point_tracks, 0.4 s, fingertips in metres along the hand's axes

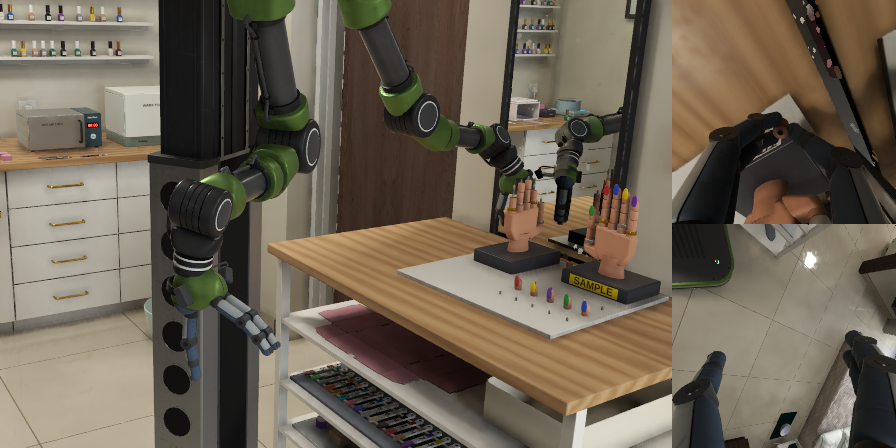R -161 203 1243, 43 90 5, 82 -36 -44, 126, tips 0 -75 146, 12 74 147, -12 74 147. L 475 2 2175, 0 96 26, 100 2 -5, 5, tips 0 11 145, 12 -10 147, -12 -12 147. Base. Camera 637, 4 -96 -27
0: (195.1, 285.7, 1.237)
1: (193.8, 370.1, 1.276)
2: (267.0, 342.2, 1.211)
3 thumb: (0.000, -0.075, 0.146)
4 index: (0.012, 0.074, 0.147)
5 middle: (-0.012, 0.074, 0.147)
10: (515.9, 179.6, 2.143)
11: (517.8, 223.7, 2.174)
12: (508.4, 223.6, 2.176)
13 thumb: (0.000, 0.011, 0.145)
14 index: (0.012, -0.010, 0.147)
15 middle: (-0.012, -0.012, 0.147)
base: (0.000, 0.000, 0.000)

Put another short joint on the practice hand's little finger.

0: (194.9, 285.6, 1.237)
1: (193.7, 370.0, 1.276)
2: (266.8, 342.1, 1.211)
10: (514.0, 141.8, 2.085)
11: (513.9, 187.9, 2.114)
12: (506.0, 187.3, 2.119)
13 thumb: (0.000, -0.004, 0.138)
14 index: (0.012, 0.002, 0.142)
15 middle: (-0.012, 0.000, 0.142)
